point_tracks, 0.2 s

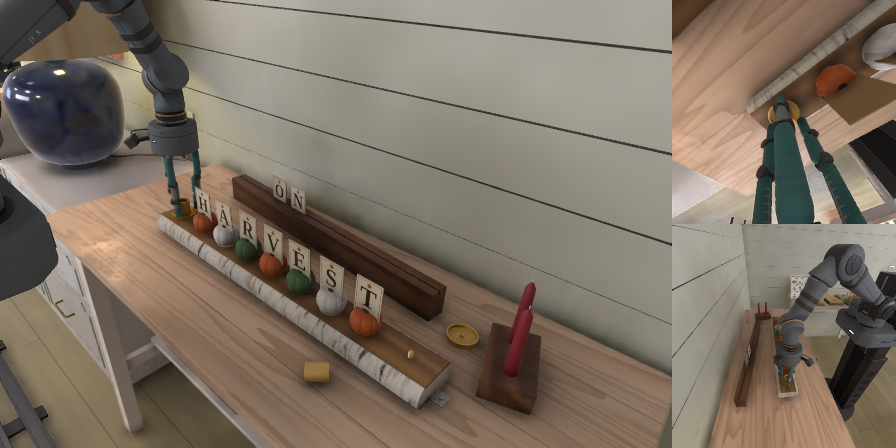R -360 -45 1071, -4 87 49, 80 32 -51, 44. Base. Camera 570, 3 -87 -49
0: (176.0, 155.7, 1.013)
1: (174.4, 199.8, 1.087)
2: (191.4, 207.8, 1.055)
base: (0.000, 0.000, 0.000)

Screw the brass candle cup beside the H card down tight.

0: (175.6, 155.7, 1.013)
1: (169.7, 202.4, 1.075)
2: (195.3, 205.3, 1.067)
